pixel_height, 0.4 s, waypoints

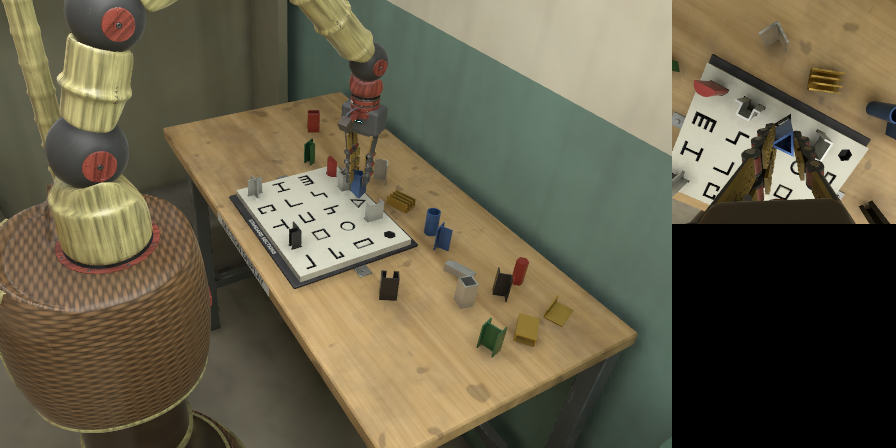R 90 771 1196, 0 100 0, 87 0 -50, 23. Base. Camera 876, 3 61 79, 100 -4 0

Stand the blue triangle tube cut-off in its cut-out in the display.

R358177094500500500477 B500500500
